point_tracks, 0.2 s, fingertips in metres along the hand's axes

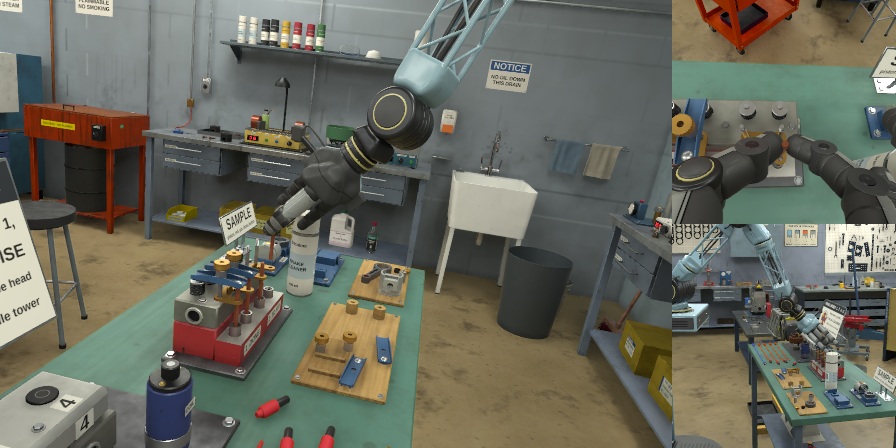R -102 -1 847, -73 57 38, 26 -27 93, 1, tips 0 -13 175, 30 94 176, 0 11 177, -30 95 176. Camera 415, 12 -96 -27
0: (326.0, 180.7, 0.802)
1: (274.2, 223.9, 0.838)
2: (278.6, 220.7, 0.857)
3 thumb: (0.000, -0.013, 0.175)
4 index: (0.030, 0.094, 0.176)
5 middle: (0.000, 0.011, 0.177)
6 ring: (-0.030, 0.095, 0.176)

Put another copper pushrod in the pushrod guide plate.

0: (326.0, 184.4, 0.803)
1: (274.2, 227.3, 0.839)
2: (278.4, 224.0, 0.858)
3 thumb: (0.000, 0.000, 0.169)
4 index: (0.030, 0.095, 0.176)
5 middle: (0.000, -0.007, 0.168)
